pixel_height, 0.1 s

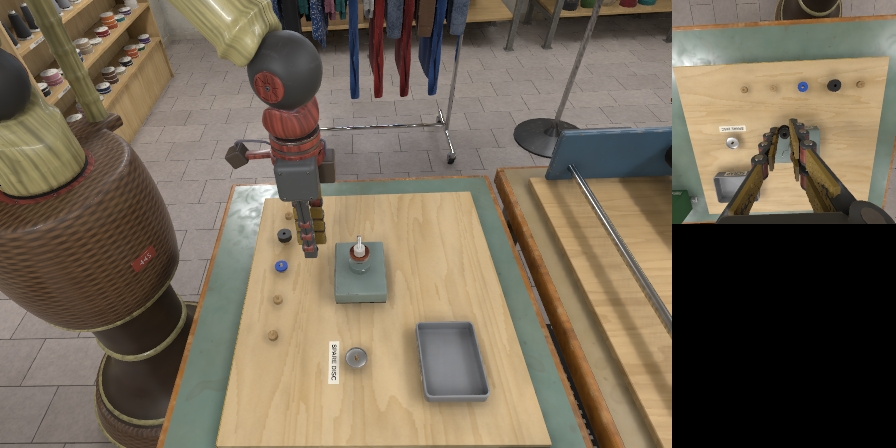R -67 483 446, 0 100 0, 2 0 100, 17. Camera 623, -4 71 71, 100 6 0

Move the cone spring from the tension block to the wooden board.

R285257116500500500497
